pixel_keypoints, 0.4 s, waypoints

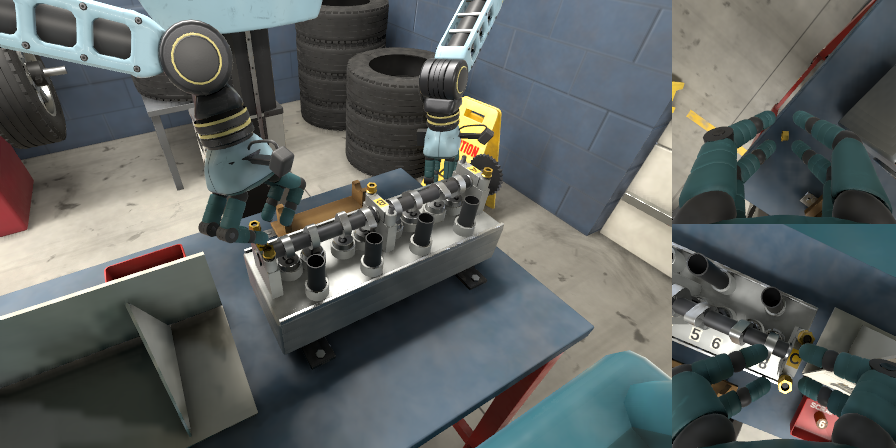R -88 16 484, 23 83 50, -61 53 -59, 26, tips 19 -21 109, 19 21 109, -19 21 109, -19 -21 109. L 226 -85 790, 16 78 61, -37 62 -69, 17, tips 19 17 131, 19 -17 131, -19 -17 131, -19 17 131. Base. Camera 509, 0 -75 -66

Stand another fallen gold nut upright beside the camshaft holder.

R398390500445501503418533497t500501500i500500500m500500500r500500500 L602382527600464521604448526t500500500i500500500m500500500r500500500 B500500500
